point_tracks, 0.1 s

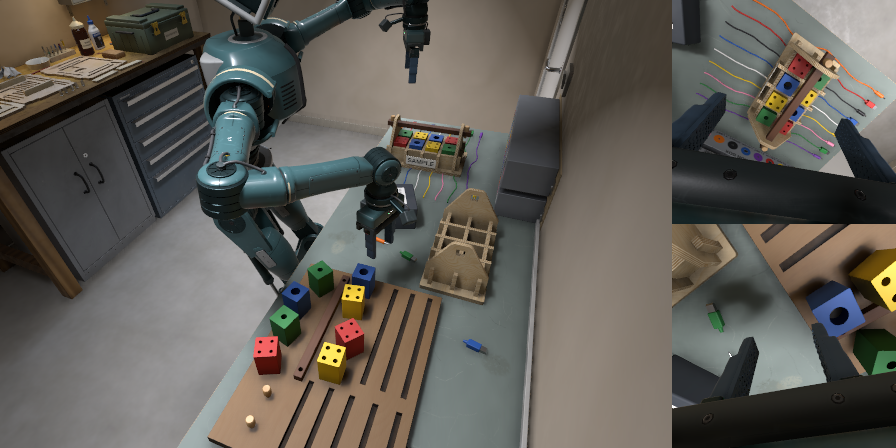R 101 48 924, 6 77 63, -67 50 -55, 55. L 219 -450 1194, 3 76 65, 5 -65 76, 110. Base. Camera 1599, -3 -76 -65
0: (379.9, 201.8, 0.848)
1: (389.2, 235.6, 0.944)
2: (369.2, 253.0, 0.903)
10: (413.1, 26.5, 1.116)
11: (407.4, 62.7, 1.243)
12: (411.5, 78.6, 1.144)
base: (0.000, 0.000, 0.000)

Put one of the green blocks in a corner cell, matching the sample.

0: (356.8, 208.3, 0.840)
1: (368.6, 242.2, 0.936)
2: (345.6, 258.7, 0.898)
